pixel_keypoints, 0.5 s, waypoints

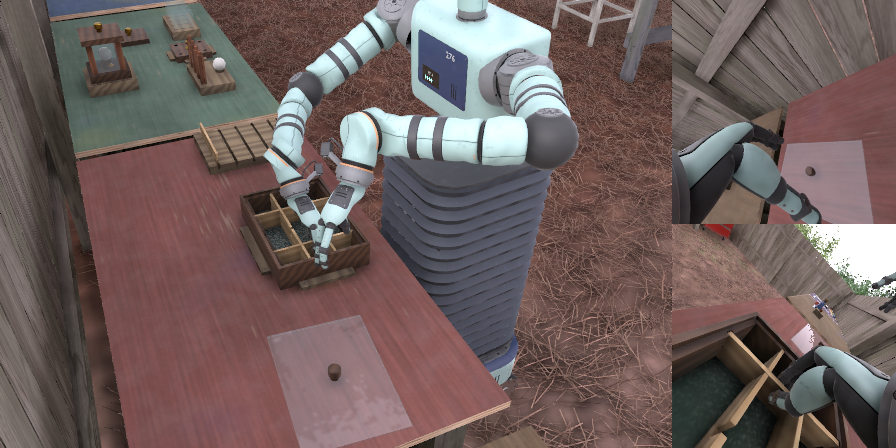R -47 44 1378, 8 82 56, 42 49 -77, 3, tips 13 32 104, 17 47 105, 5 47 105. L -4 37 1078, 0 79 61, 45 -55 70, 81, tips 13 10 103, 18 -89 104, 3 -90 105. Base. Camera 922, 0 -79 -61

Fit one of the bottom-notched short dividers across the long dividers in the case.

R470436490472499495479512485t500490500i500508500m499509500 L496446500510506500483555500 B500501500
